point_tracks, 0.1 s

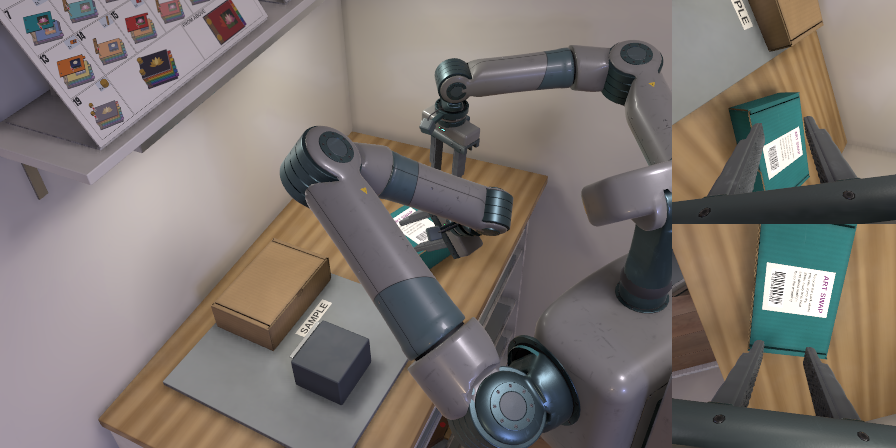R 247 -101 1582, 4 72 70, -64 -52 57, 50. L 161 20 1446, -42 16 89, -49 -87 -7, 50. Base. Camera 1161, -9 -75 -66
0: (448.3, 135.4, 1.498)
1: (456.0, 185.7, 1.561)
2: (433.5, 170.8, 1.602)
10: (445.3, 223.4, 1.339)
11: (404.6, 218.0, 1.444)
12: (421.1, 247.5, 1.449)
base: (0.000, 0.000, 0.000)

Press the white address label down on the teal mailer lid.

done
